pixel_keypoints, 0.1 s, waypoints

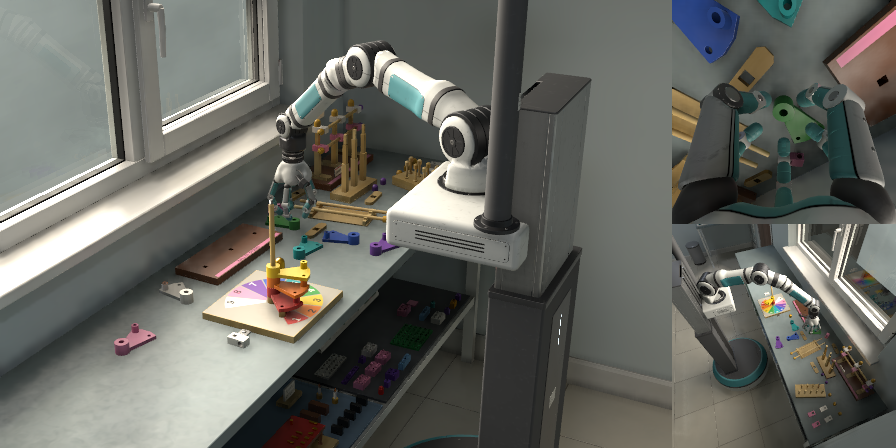R -117 -38 2705, 0 91 41, -81 -24 54, 59, tips 0 -37 146, 36 -12 146, 22 30 146, -22 30 146, -36 -12 146. Base. Camera 1865, 0 -91 -41

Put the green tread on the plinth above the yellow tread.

R457433505464495508451489501t500518500i483506500m489484500r511486500l518506500 B500500500
